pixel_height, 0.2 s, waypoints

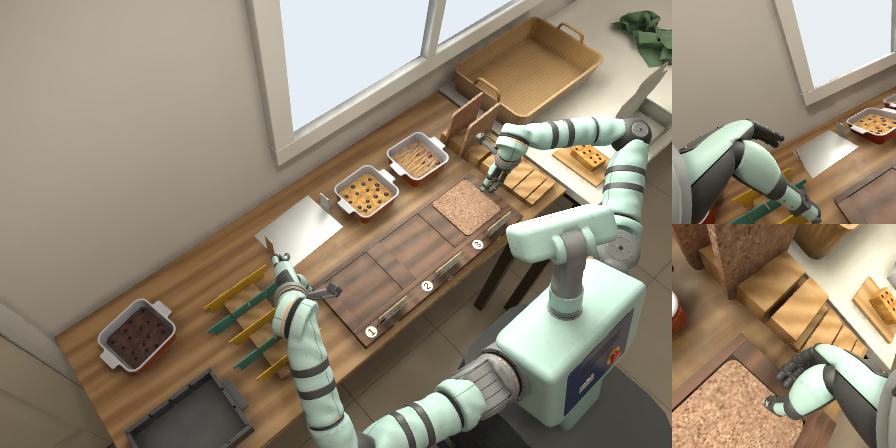R 420 1176 863, -44 83 -34, 66 55 50, 21, tips 13 22 104, 18 56 105, 3 56 105. L -81 984 496, 25 88 41, 63 17 -75, 81, tips 13 10 103, 18 -89 104, 3 -89 105. Base. Camera 1217, 0 85 53, 100 0 0

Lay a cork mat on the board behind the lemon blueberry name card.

R484188041500500500501t500499500i500500500 L298274233500500500500 B500500500
